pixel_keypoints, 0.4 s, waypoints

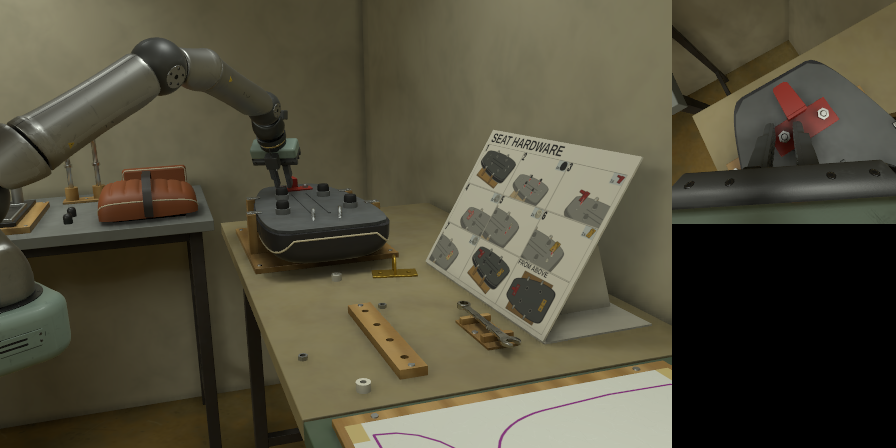R -132 -105 1636, 14 70 70, 98 0 -20, 21. Base. Camera 418, -4 -97 -25

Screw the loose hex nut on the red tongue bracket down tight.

R443380498443436497451436502 B500500500
